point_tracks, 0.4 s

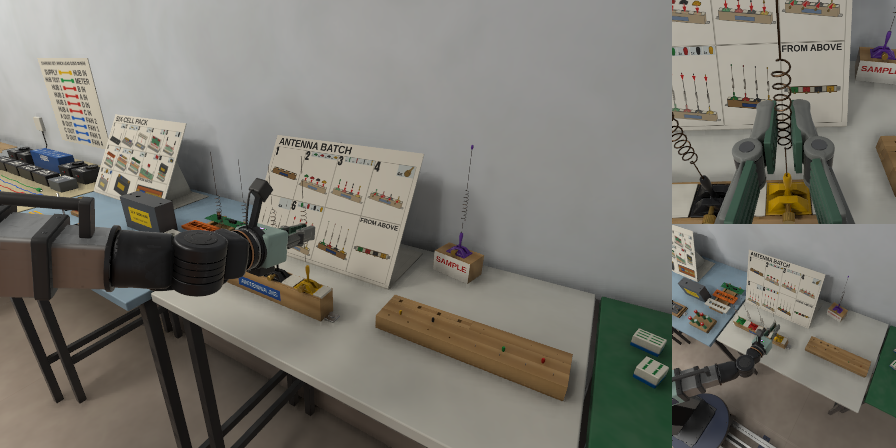R -59 15 713, 55 -16 82, 83 21 -52, 9. Base. Camera 476, -2 -91 -41
0: (255.3, 244.9, 0.614)
1: (296.4, 229.7, 0.720)
2: (308.9, 233.2, 0.705)
base: (0.000, 0.000, 0.000)

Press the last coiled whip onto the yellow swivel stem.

0: (256.2, 245.8, 0.615)
1: (298.9, 231.0, 0.718)
2: (307.7, 233.5, 0.708)
